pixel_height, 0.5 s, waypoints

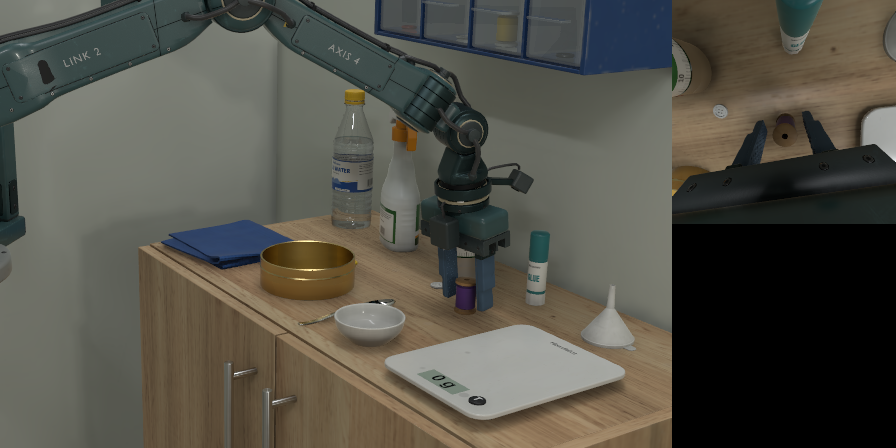R 178 484 1339, 11 99 9, 62 0 -78, 50. Camera 508, 1 28 96, 100 -2 0

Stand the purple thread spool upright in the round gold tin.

R467298016500500500500
